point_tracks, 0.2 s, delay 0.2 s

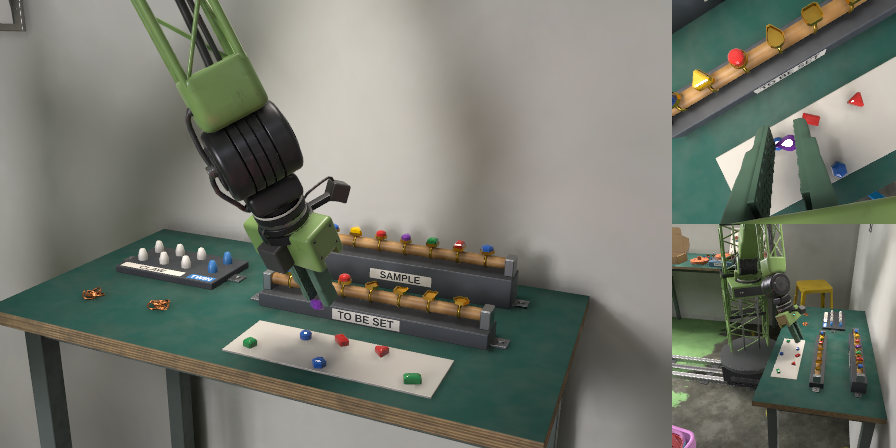R -17 99 939, 31 75 59, 76 18 -63, 20. Camera 432, 0 -95 -30
0: (289.6, 230.6, 0.868)
1: (310.6, 294.9, 0.951)
2: (333.2, 302.4, 0.926)

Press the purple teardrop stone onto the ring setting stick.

0: (298.8, 215.4, 0.894)
1: (333.7, 284.9, 0.959)
2: (341.8, 289.3, 0.942)
